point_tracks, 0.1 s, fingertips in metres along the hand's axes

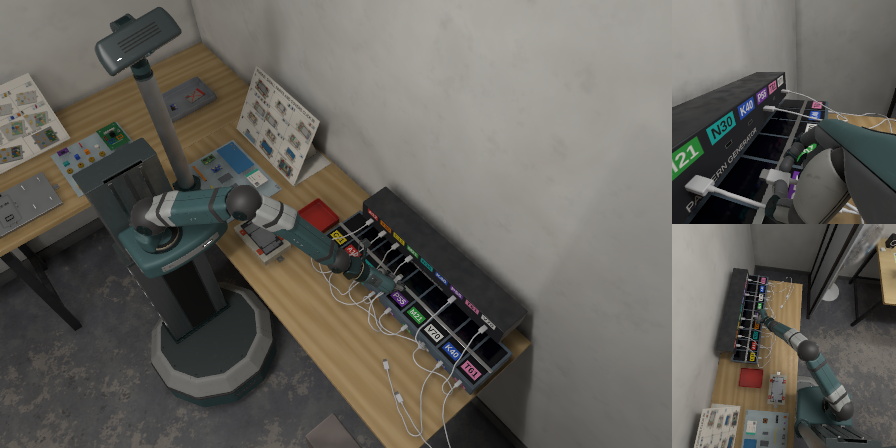R 202 186 1798, 57 5 82, 61 65 -46, 4, tips 17 33 107, 20 59 108, 6 45 63. Base. Camera 1703, -3 -57 -82
0: (378.1, 281.0, 1.700)
1: (394.1, 277.1, 1.804)
2: (398.9, 282.1, 1.793)
3 thumb: (0.017, 0.033, 0.107)
4 index: (0.020, 0.059, 0.108)
5 middle: (0.006, 0.045, 0.063)
base: (0.000, 0.000, 0.000)

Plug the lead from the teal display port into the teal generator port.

0: (393.7, 279.2, 1.698)
1: (409.3, 275.5, 1.801)
2: (413.5, 279.7, 1.792)
3 thumb: (0.020, 0.048, 0.098)
4 index: (0.021, 0.044, 0.099)
5 middle: (0.006, 0.045, 0.064)
